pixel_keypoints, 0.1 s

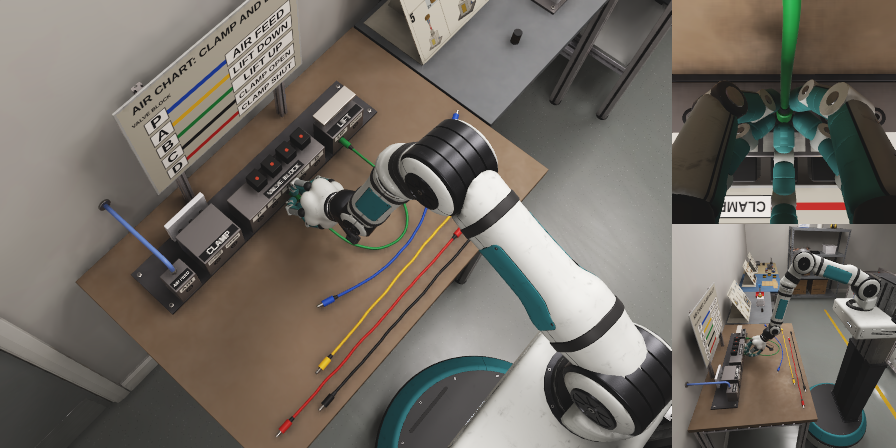R -77 -56 1493, -51 -14 85, -83 -17 -53, 16, tips 0 -16 147, 17 -5 147, 9 13 147, -10 13 147, -15 -5 147. Base. Camera 2264, 0 -38 -93

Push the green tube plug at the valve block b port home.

R491470500469461499458458501t500504497i493502496m496494496r504495497l507502496 B500500500
